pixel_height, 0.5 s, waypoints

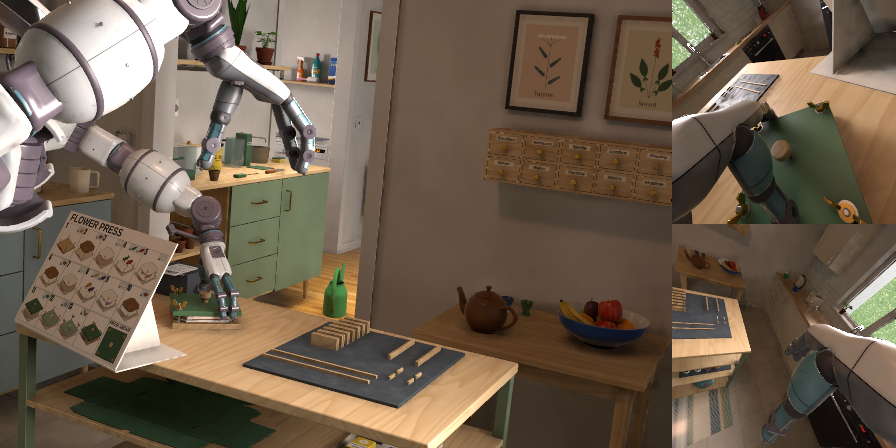R -112 155 1304, 1 100 -1, 94 -1 33, 119, tips 21 -14 152, 30 130 154, 6 130 155. L -270 655 2184, -2 100 2, -53 -2 85, 119, tips 17 44 130, 30 -150 138, 8 -157 136. Base. Camera 687, 2 18 98, 100 -8 0

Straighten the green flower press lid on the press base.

R252158532t500500500i500500500m500500500 L214309030498473498500t504488508i499505502m498506502 B500500500
